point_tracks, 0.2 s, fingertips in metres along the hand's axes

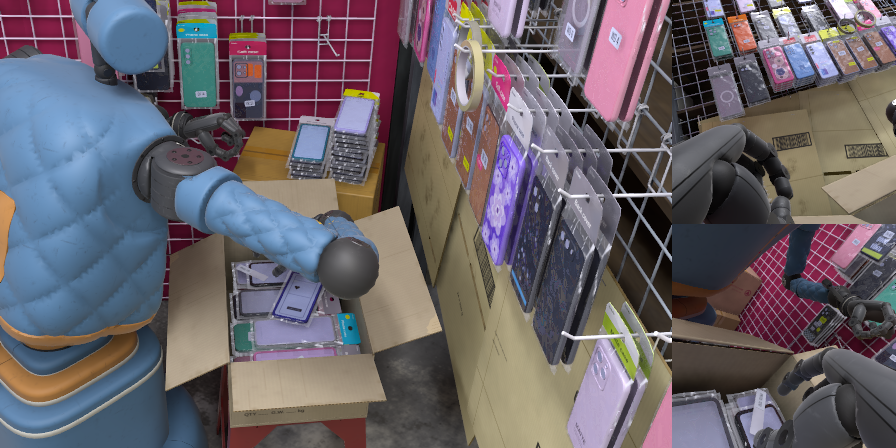R -128 80 1662, -23 67 71, -70 -62 36, 20, tips 28 29 124, 27 90 125, 6 42 69, -13 38 61. L -217 -158 1784, 70 71 7, -67 61 41, 0, tips 17 -39 107, 24 -50 109, 6 -44 71, -13 -40 63. Camera 1684, 6 -80 -60
0: (284.3, 223.1, 1.577)
1: (280.2, 267.7, 1.655)
2: (267.2, 255.3, 1.669)
3 thumb: (0.028, 0.029, 0.124)
4 index: (0.027, 0.090, 0.125)
5 middle: (0.006, 0.042, 0.069)
6 ring: (-0.013, 0.038, 0.061)
10: (199.9, 113.4, 1.775)
11: (235.2, 155.1, 1.788)
12: (240.7, 149.3, 1.780)
13 thumb: (0.017, -0.039, 0.107)
14 index: (0.024, -0.050, 0.109)
15 middle: (0.006, -0.044, 0.071)
16 ring: (-0.013, -0.040, 0.063)

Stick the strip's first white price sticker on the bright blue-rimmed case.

0: (284.3, 223.2, 1.577)
1: (285.7, 272.9, 1.649)
2: (261.9, 250.2, 1.675)
3 thumb: (0.039, -0.007, 0.123)
4 index: (0.027, 0.094, 0.125)
5 middle: (0.006, 0.041, 0.065)
6 ring: (-0.013, 0.037, 0.059)
10: (200.0, 113.5, 1.775)
11: (235.3, 155.2, 1.788)
12: (240.8, 149.3, 1.780)
13 thumb: (0.017, -0.040, 0.107)
14 index: (0.024, -0.049, 0.108)
15 middle: (0.006, -0.044, 0.070)
